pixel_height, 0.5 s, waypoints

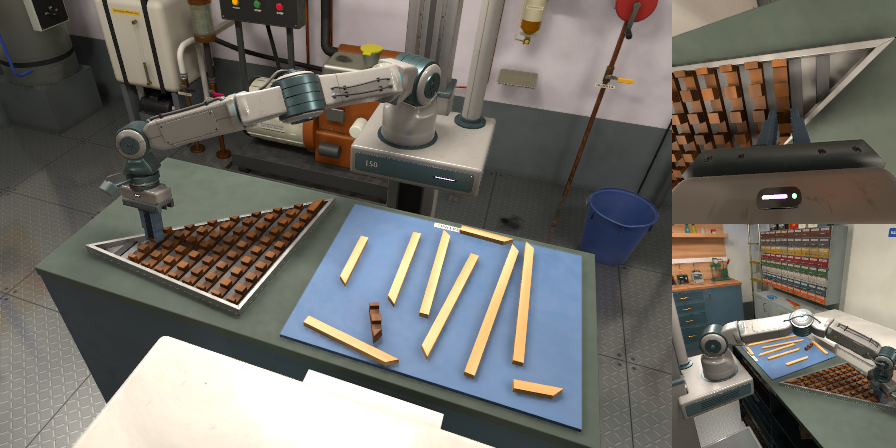R -414 753 879, 2 97 -24, -89 13 45, 18. Base. Camera 791, 0 63 77, 100 0 0

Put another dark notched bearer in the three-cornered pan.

R153237032506500513482 B500500500
